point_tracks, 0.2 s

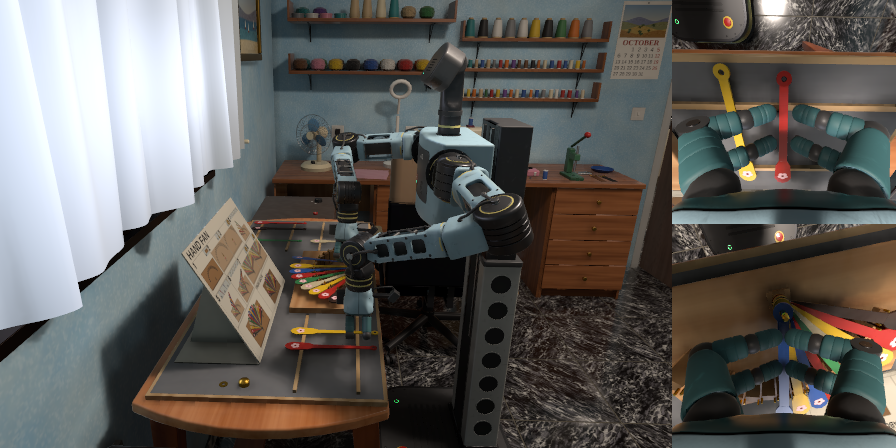R 29 124 1473, -3 98 19, -20 18 -96, 1, tips 19 -9 108, 19 8 108, -19 9 108, -19 -9 108. L 49 265 1130, -1 95 32, -3 32 -95, 13, tips 19 15 109, 19 -14 109, -19 -15 109, -19 14 109. Base. Camera 662, 1 -95 -32
0: (346.2, 225.1, 1.450)
1: (345.4, 263.2, 1.483)
2: (344.1, 265.0, 1.463)
3: (0.019, -0.009, 0.108)
4: (0.019, 0.008, 0.108)
5: (-0.019, 0.009, 0.108)
6: (-0.019, -0.009, 0.108)
10: (357.6, 291.1, 1.091)
11: (356.4, 341.9, 1.114)
12: (356.3, 334.1, 1.146)
13: (0.019, 0.015, 0.109)
14: (0.019, -0.014, 0.109)
15: (-0.019, -0.015, 0.109)
16: (-0.019, 0.014, 0.109)
base: (0.000, 0.000, 0.000)

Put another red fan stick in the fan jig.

0: (346.2, 226.8, 1.452)
1: (345.3, 264.9, 1.484)
2: (344.1, 266.7, 1.465)
3: (0.019, -0.006, 0.107)
4: (0.019, 0.005, 0.105)
5: (-0.019, 0.005, 0.105)
6: (-0.019, -0.004, 0.105)
10: (357.6, 291.1, 1.091)
11: (356.4, 342.0, 1.114)
12: (356.2, 334.1, 1.146)
14: (0.019, -0.015, 0.109)
